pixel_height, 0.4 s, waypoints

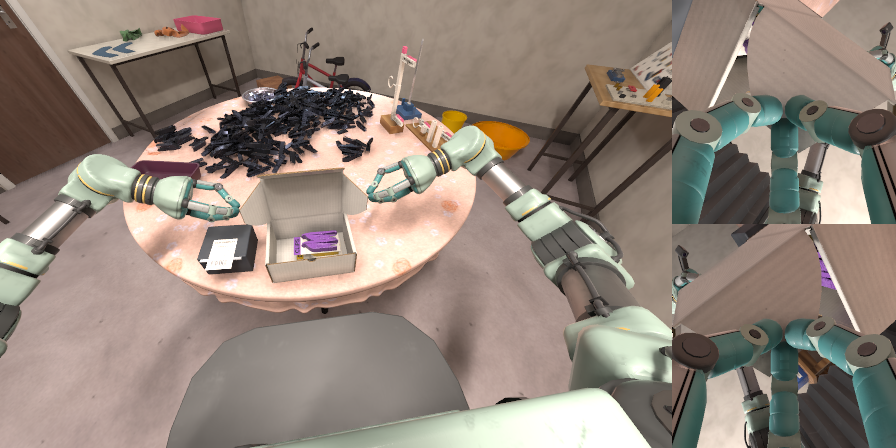R 95 403 456, -88 45 -16, 37 43 -82, 4, tips 0 -10 147, 8 5 147, -8 5 147. L -243 403 404, 88 46 12, 10 -43 90, 4, tips 0 10 147, 8 -5 147, -9 -5 147. Base. Head -8 48. Camera 577, 0 75 66, 100 0 0

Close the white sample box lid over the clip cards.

R371194168500500504510t500492500i507504500m492504500 L234208168501500495510t500508500i507496500m494496500 B500500500
